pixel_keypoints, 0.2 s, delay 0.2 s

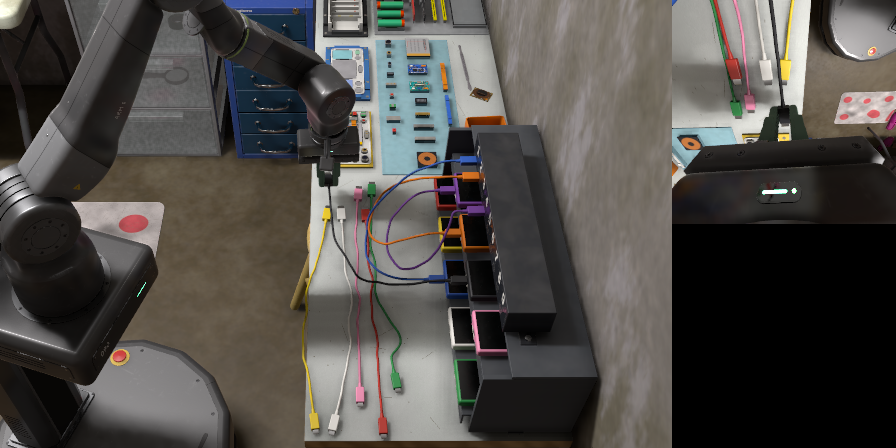R -15 -86 1528, -1 59 81, -100 5 -4, 15. Camera 1158, 0 -65 -76

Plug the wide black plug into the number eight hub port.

R481391441489456444479453447
